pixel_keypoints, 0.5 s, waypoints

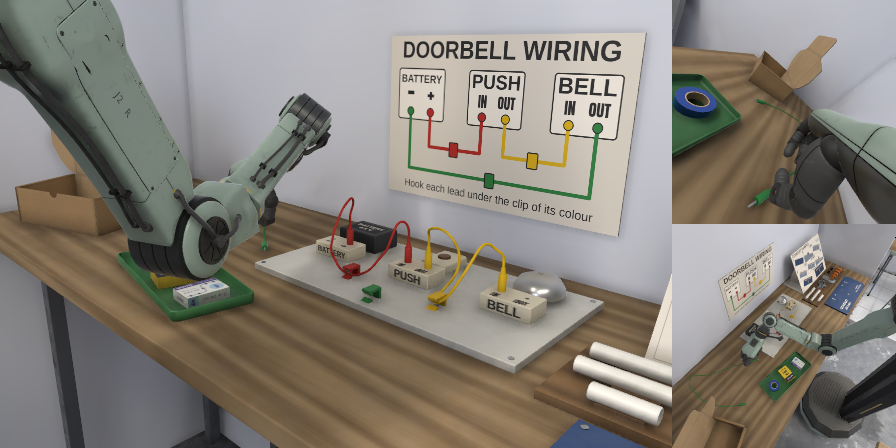R -160 -8 1160, -5 88 47, -68 -38 63, 10, tips 22 35 129, 24 77 130, 8 52 90, -14 49 80. Camera 377, 0 -96 -29

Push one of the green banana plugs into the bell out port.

R411415471429495494413491485t500500500i500500500m500500500r500500500
